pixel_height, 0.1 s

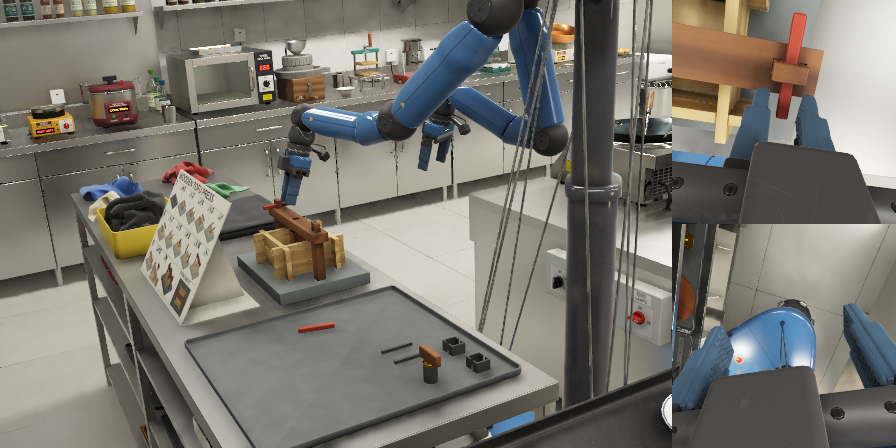R 244 519 2119, -20 97 15, 60 0 80, 94. L -168 548 1930, -28 95 -13, -43 0 90, 25. Base. Camera 719, -2 31 95, 100 7 0

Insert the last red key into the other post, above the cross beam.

R431161200 L288197173 B500500500
